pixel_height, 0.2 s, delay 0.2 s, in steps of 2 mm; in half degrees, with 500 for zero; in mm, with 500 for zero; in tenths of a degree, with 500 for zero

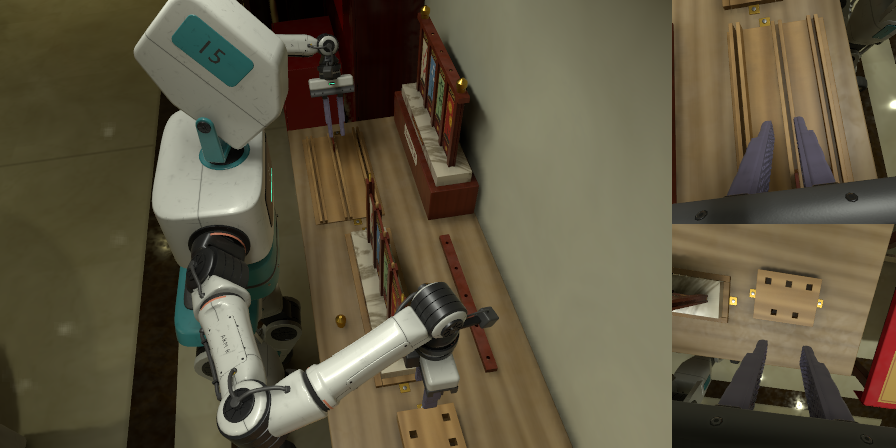R 105 933 417, 0 100 0, 15 0 -99, 40. L -60 1125 1337, 6 90 -44, -99 0 -15, 25. Base. Camera 2029, -4 76 65, 100 6 0

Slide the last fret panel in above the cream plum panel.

R425387548500500500500 L332128428501500500500 B500500500
